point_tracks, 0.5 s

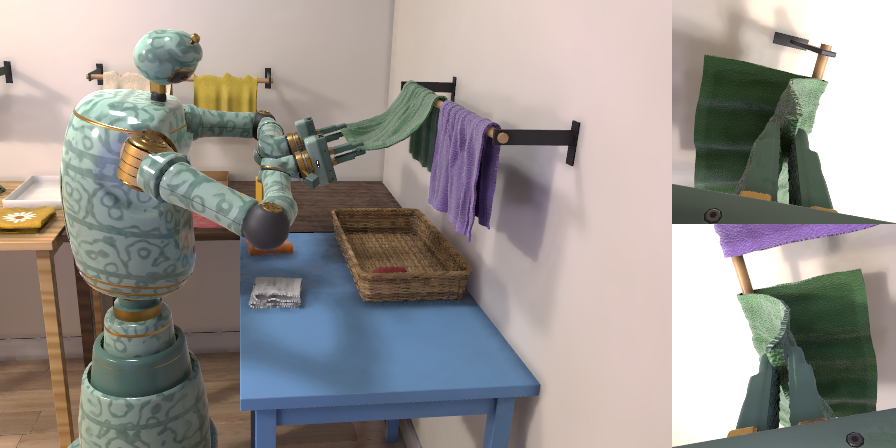R 56 -181 1523, 95 -30 5, 26 89 37, 9. L 19 -256 1741, 96 -29 4, -26 -90 -36, 9. Base. Camera 715, 4 -94 -33
0: (310.2, 161.9, 1.517)
1: (356.8, 141.5, 1.518)
2: (359.8, 152.8, 1.528)
10: (299.8, 141.5, 1.735)
11: (340.6, 123.9, 1.735)
12: (343.3, 133.9, 1.746)
base: (0.000, 0.000, 0.000)

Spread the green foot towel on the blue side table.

0: (293.9, 116.8, 1.474)
1: (345.1, 109.2, 1.486)
2: (345.2, 120.3, 1.495)
10: (285.7, 102.1, 1.696)
11: (330.3, 95.5, 1.708)
12: (330.5, 105.4, 1.717)
